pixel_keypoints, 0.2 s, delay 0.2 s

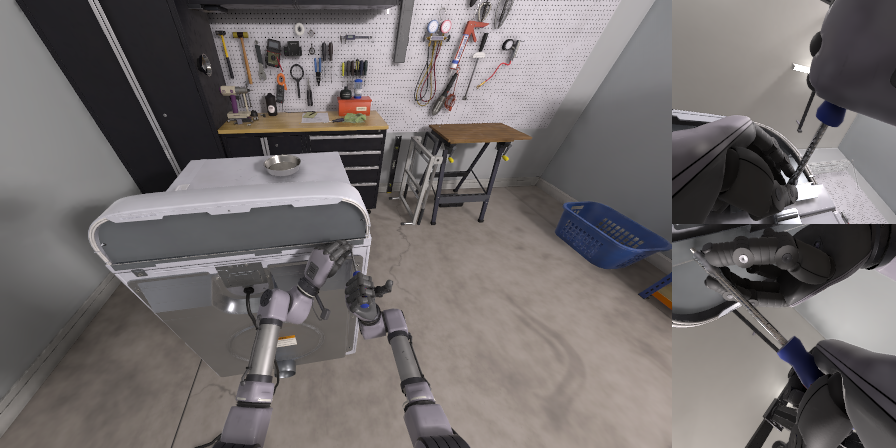R 91 119 519, 42 -67 -61, -91 -32 -27, 8, tips 3 12 122, 21 36 75, 5 35 75, -10 30 67, -27 37 70. L 34 76 658, 71 -42 56, -3 78 62, 6, tips 15 -39 124, 22 -62 125, 5 -57 126, -11 -37 59, -27 -36 54. Base. Head 0 40. Camera 1385, 0 -76 -65

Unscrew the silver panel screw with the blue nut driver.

R515601505544572489537568493t509539496i500504490m500503489r500504494l500497492 L481567503511538498512531506t501497499i500499500m500503498r501501501l500501501 B500500500
